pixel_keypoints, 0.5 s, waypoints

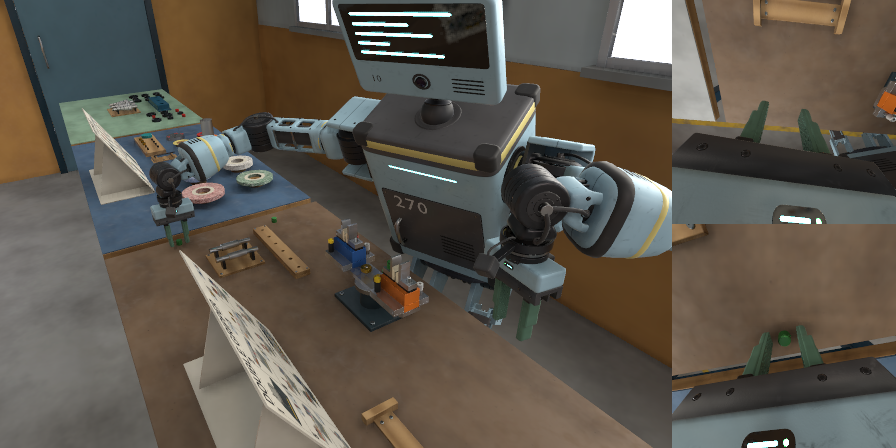R -474 49 1411, 3 88 47, -86 26 -45, 35. L 268 148 711, 3 89 45, -38 -41 83, 43. Base. Camera 701, -3 -88 -47

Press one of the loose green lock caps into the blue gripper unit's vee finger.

R336467497346520492340522503 B500500500
